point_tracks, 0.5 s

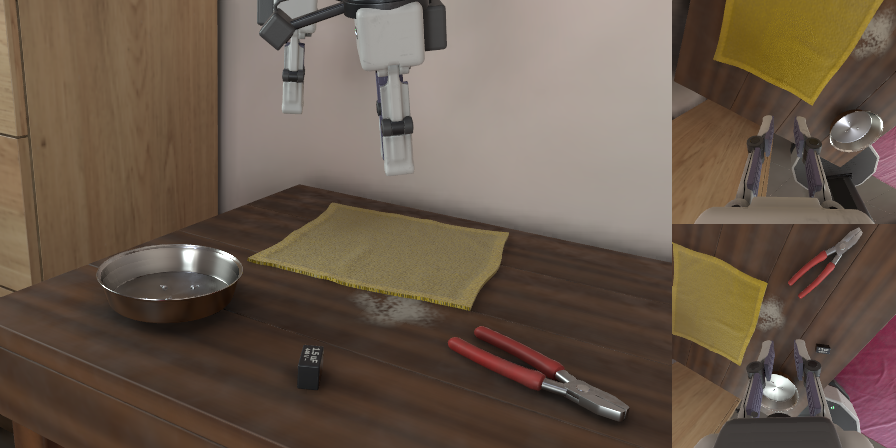R 55 -67 623, 11 87 47, 3 47 -88, 26. L -55 -161 880, -5 95 32, 2 32 -95, 26. Camera 328, 5 -95 -32
0: (385.7, 15.4, 0.566)
1: (392.9, 140.0, 0.643)
2: (398.4, 159.1, 0.603)
10: (295.4, 0.6, 0.842)
11: (291.5, 101.1, 0.858)
12: (292.9, 95.8, 0.902)

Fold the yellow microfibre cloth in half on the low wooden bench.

0: (416.1, 59.7, 0.634)
1: (447.4, 150.4, 0.720)
2: (445.0, 176.3, 0.686)
10: (283.8, 31.3, 0.805)
11: (274.6, 135.2, 0.822)
12: (286.3, 128.7, 0.865)
